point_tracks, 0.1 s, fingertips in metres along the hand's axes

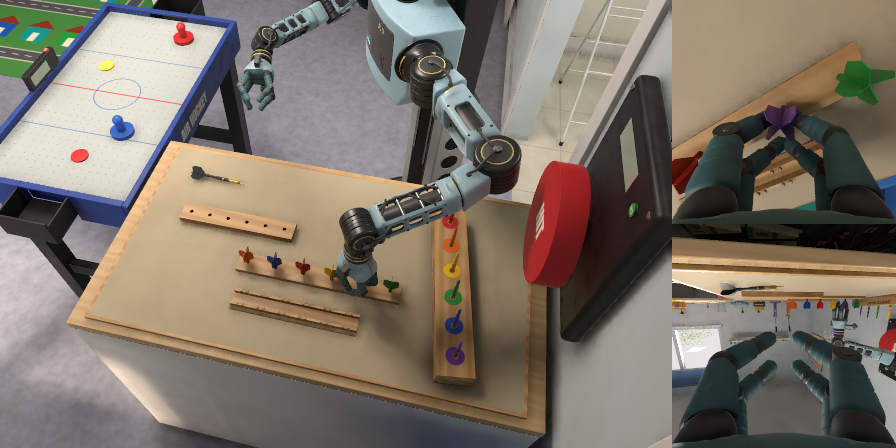R -227 -341 1505, -7 90 -42, 100 6 -5, 15, tips 18 -16 131, 19 16 131, -19 16 131, -19 -16 131. L 46 141 1247, 0 59 81, 72 56 -41, 0, tips 18 6 130, 19 -10 131, -19 -4 130, -19 5 130. Base. Camera 1142, 0 -58 -81
0: (259.3, 67.0, 1.555)
1: (247.5, 100.4, 1.506)
2: (260.0, 101.0, 1.504)
3 thumb: (0.018, -0.016, 0.131)
4 index: (0.019, 0.016, 0.131)
5 middle: (-0.019, 0.016, 0.131)
6 ring: (-0.019, -0.016, 0.131)
10: (356.5, 256.1, 1.150)
11: (358.2, 286.7, 1.243)
12: (351.9, 281.4, 1.251)
13 thumb: (0.018, 0.006, 0.130)
14 index: (0.019, -0.010, 0.131)
15 middle: (-0.019, -0.004, 0.130)
16 ring: (-0.019, 0.005, 0.130)
base: (0.000, 0.000, 0.000)

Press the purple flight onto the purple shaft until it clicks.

0: (259.3, 67.1, 1.556)
1: (247.4, 100.4, 1.506)
2: (260.0, 101.0, 1.504)
5 middle: (-0.019, 0.016, 0.132)
10: (356.8, 253.6, 1.142)
11: (358.5, 284.6, 1.235)
12: (352.1, 279.3, 1.243)
13 thumb: (0.018, -0.026, 0.106)
14 index: (0.019, 0.036, 0.089)
15 middle: (-0.019, 0.038, 0.088)
16 ring: (-0.019, -0.036, 0.089)
